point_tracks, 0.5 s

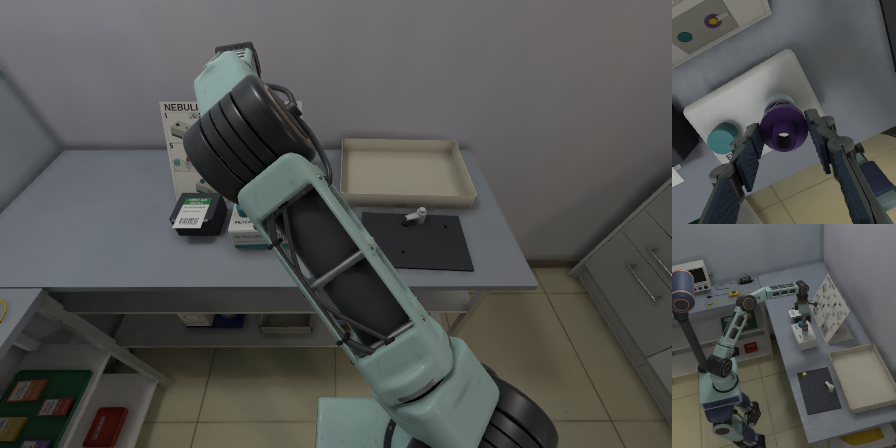R -157 -102 751, 7 67 74, 98 10 -18, 48. Head 1 49. Camera 689, 0 -66 -75
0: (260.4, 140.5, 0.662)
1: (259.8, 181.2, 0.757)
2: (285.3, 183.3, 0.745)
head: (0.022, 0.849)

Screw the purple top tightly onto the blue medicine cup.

0: (260.7, 143.4, 0.670)
1: (261.4, 184.4, 0.762)
2: (284.0, 184.1, 0.756)
